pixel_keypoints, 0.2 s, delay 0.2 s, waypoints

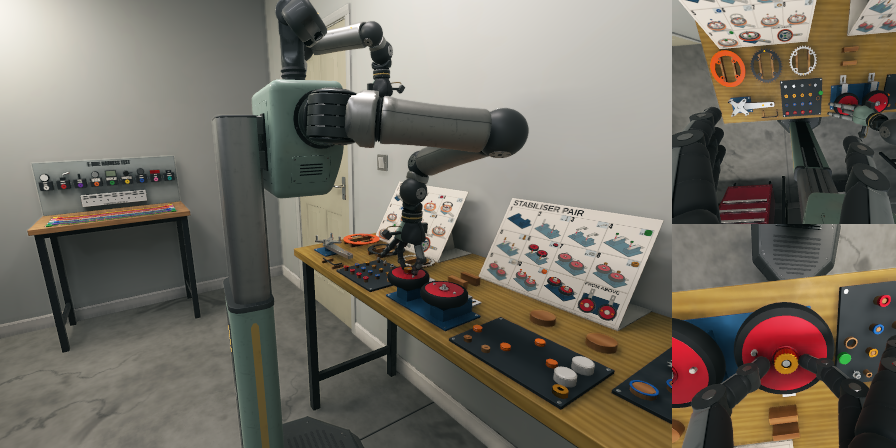R 221 130 1091, 1 96 29, -47 -25 84, 31, tips 0 -25 145, 23 102 129, 0 24 147, -23 100 131. L 164 -366 1304, 3 97 24, 36 21 -91, 126, tips 0 76 145, 23 -74 147, 0 -74 147, -23 -74 147. Base. Camera 495, -3 -97 -24

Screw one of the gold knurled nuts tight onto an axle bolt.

R574506501577566507566560495t500500501i500499500m500500500r500502498 L544295500 B500500500
